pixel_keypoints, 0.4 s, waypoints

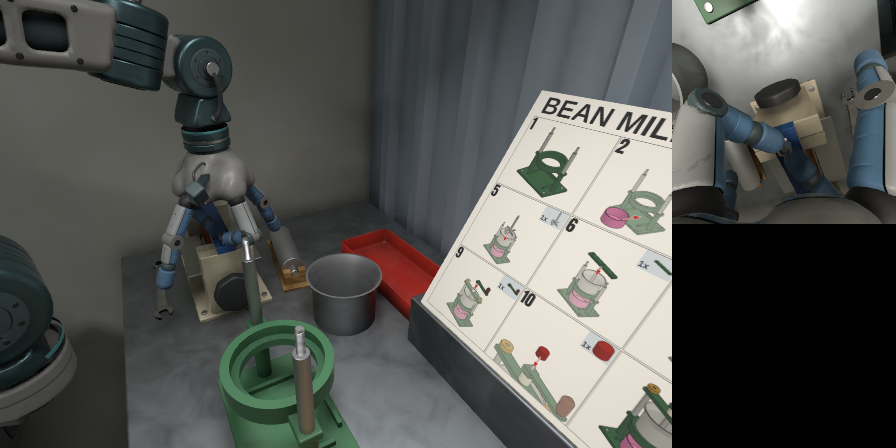R -169 38 600, 1 88 48, -78 -29 56, 8, tips 0 -14 127, 100 0 155, 0 14 126, -99 0 155. Base. Camera 431, -2 -88 -48

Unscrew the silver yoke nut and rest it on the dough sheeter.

R377423497393536501385530494t500502498i497500500m500497497r502500501 B500500500
